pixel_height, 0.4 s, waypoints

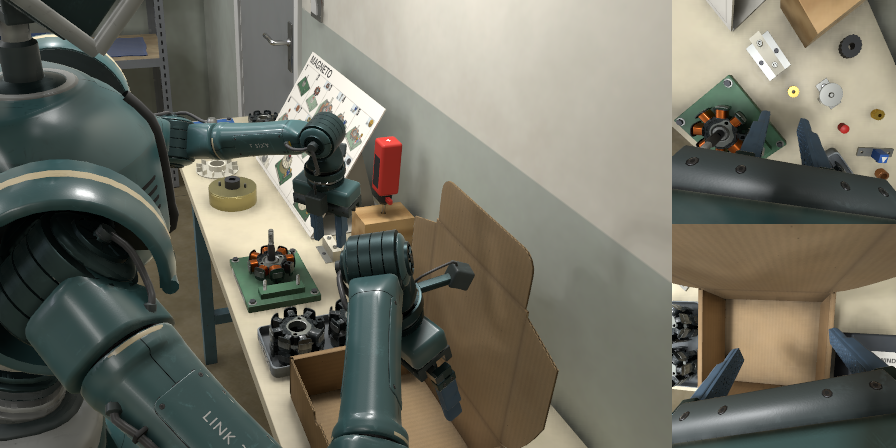R 117 571 638, 31 93 21, 56 0 -83, 110. L 8 627 1070, 8 99 14, 86 0 -50, 36. Base. Camera 720, 1 49 87, 100 -3 0

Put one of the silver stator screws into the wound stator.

R417378149 L332234071490444503480 B500500500
